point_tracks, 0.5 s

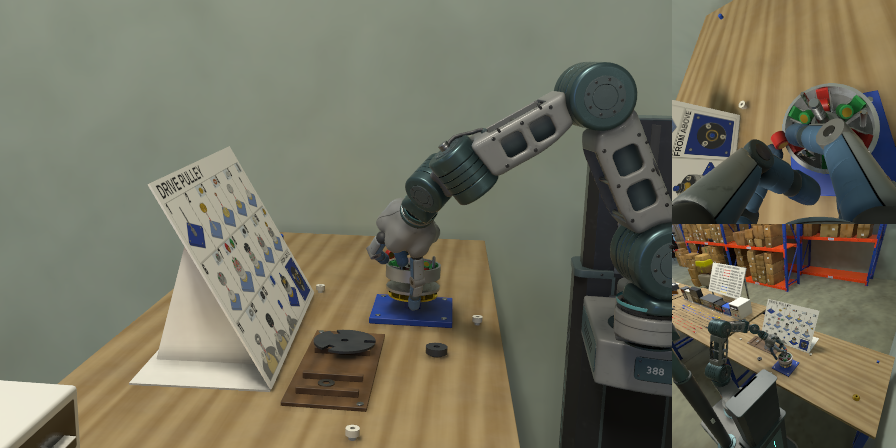R 104 56 1451, -19 46 87, 36 85 -38, 53, tips 0 29 121, 15 0 159, 0 100 154, -15 0 159. Base. Camera 473, 1 -98 -21
0: (409.2, 223.5, 1.347)
1: (384.0, 236.5, 1.465)
2: (399.2, 271.0, 1.437)
3: (0.000, 0.029, 0.121)
4: (0.015, 0.000, 0.159)
5: (0.000, 0.100, 0.154)
6: (-0.015, 0.000, 0.159)
base: (0.000, 0.000, 0.000)

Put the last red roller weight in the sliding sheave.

0: (409.4, 231.1, 1.349)
1: (383.9, 242.3, 1.467)
2: (398.8, 277.0, 1.441)
4: (0.009, 0.000, 0.157)
5: (0.000, 0.101, 0.154)
6: (-0.009, 0.000, 0.157)
